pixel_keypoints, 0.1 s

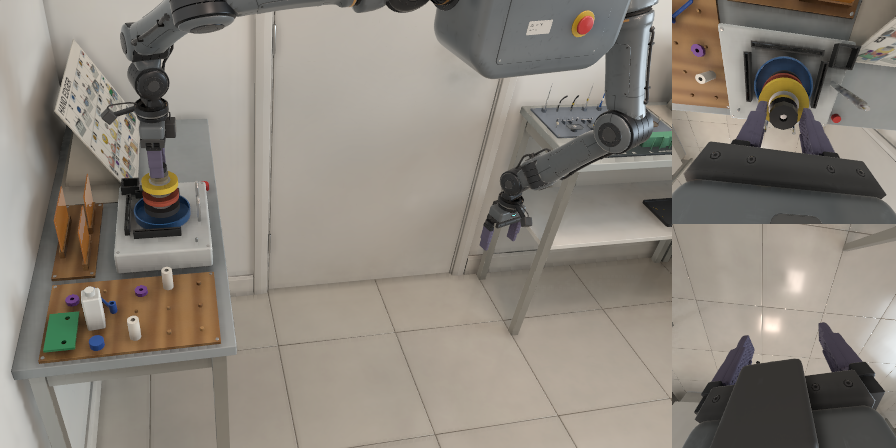R 472 46 1823, -8 79 61, 87 -24 43, 94. L -397 -130 1396, -8 79 61, -15 -62 77, 47. Base. Camera 1777, 8 -79 -61

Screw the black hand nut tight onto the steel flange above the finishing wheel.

R670473500 L317340500316401496329422504 B500500500
